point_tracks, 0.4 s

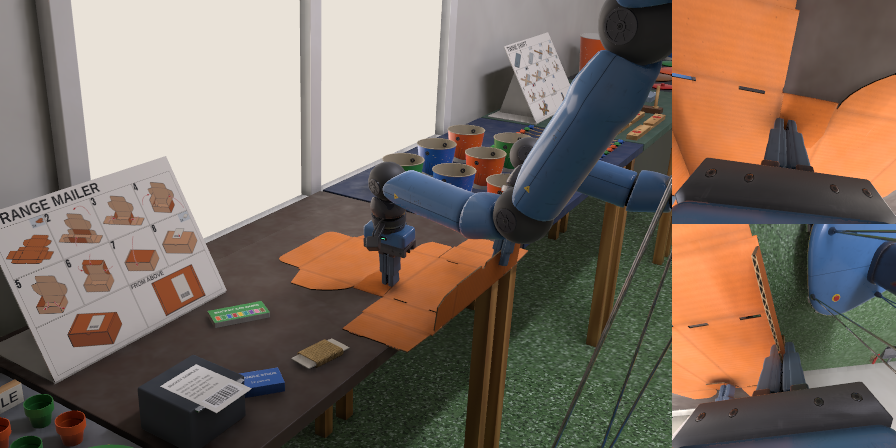R 344 73 1696, -25 97 7, 83 25 -51, 7. L 113 111 1677, 5 87 49, -83 -23 51, 5. Base. Camera 1513, 1 -93 -37
0: (514.3, 202.5, 1.687)
1: (493.3, 256.3, 1.703)
2: (505.1, 259.8, 1.689)
10: (388.1, 226.2, 1.618)
11: (384.3, 275.0, 1.683)
12: (394.6, 278.2, 1.671)
base: (0.000, 0.000, 0.000)

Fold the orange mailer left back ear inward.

0: (514.3, 203.7, 1.687)
1: (494.9, 257.9, 1.701)
2: (503.8, 260.5, 1.691)
10: (419.3, 223.7, 1.519)
11: (399.2, 261.0, 1.618)
12: (438.1, 276.1, 1.581)
